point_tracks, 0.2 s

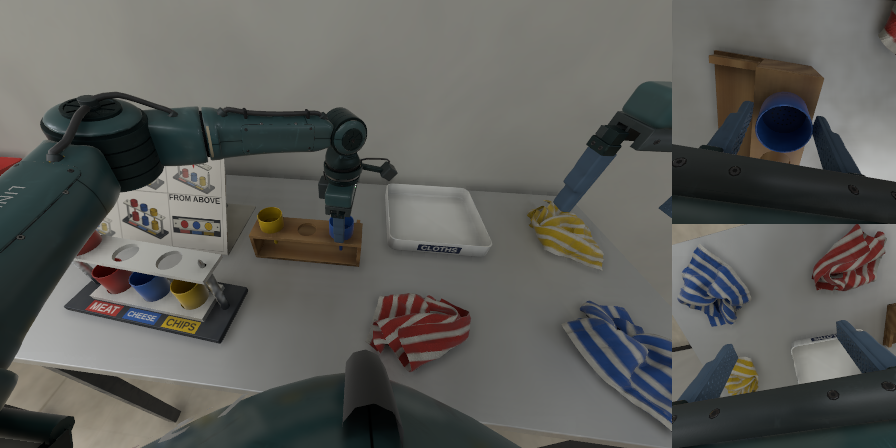R 332 -25 294, 0 73 68, -100 -7 7, 110. L 14 2 553, 1 73 68, -18 67 -72, 66. Base. Head 6 43. Camera 477, 0 -73 -68
0: (731.1, 88.7, 0.212)
1: (681.9, 205.0, 0.289)
2: (561.6, 198.2, 0.299)
10: (341.9, 177.1, 0.471)
11: (337.7, 238.0, 0.522)
12: (344.3, 211.5, 0.584)
base: (0.000, 0.000, 0.000)
head: (0.098, 0.750)

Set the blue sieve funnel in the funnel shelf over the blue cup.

10: (341.9, 177.1, 0.471)
11: (337.9, 237.5, 0.523)
12: (344.2, 211.9, 0.583)
